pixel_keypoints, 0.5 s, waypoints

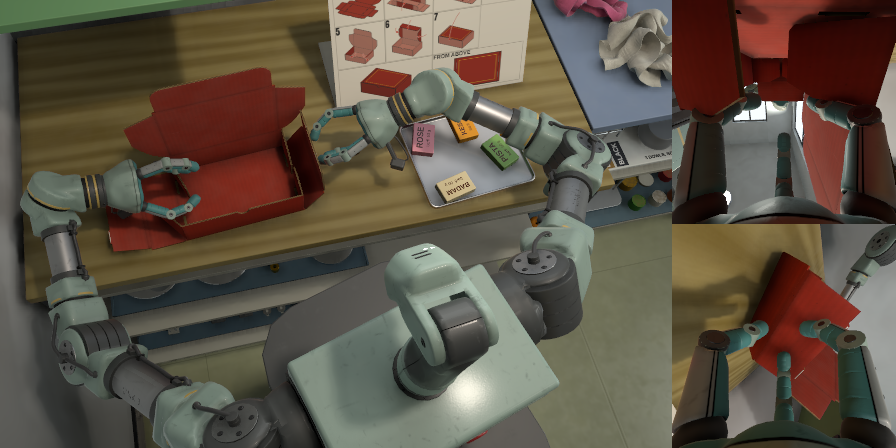R -23 -144 1193, -87 41 27, -39 -24 -89, 42, tips 0 -29 147, 25 14 147, -25 14 147. L -271 -84 1149, 91 -16 39, -41 -52 75, 59, tips 0 38 147, 33 -19 146, -33 -19 146. Base. Camera 1116, 4 -40 -91

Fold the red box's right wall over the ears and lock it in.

R514344473473399489453385487i500500500m500500500 L290454515350421514362454510t500505500i509505499m499500501 B500500500
